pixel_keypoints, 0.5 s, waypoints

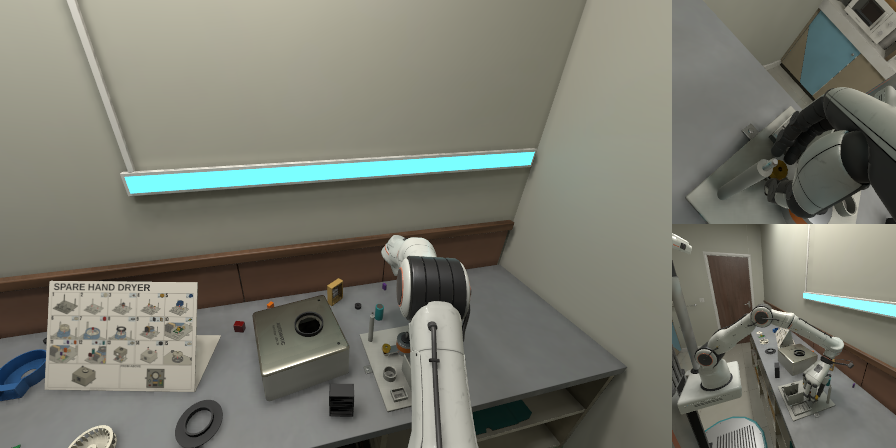R 277 362 879, 0 90 44, 50 38 -78, 30, tips 21 41 177, 33 92 178, 9 92 178, -14 57 93, -30 55 84. Base. Camera 776, 0 -88 -47

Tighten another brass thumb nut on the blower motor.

R594629491581664491594680497t500500500i500500500m500500500r500500500l500500500 B500500500
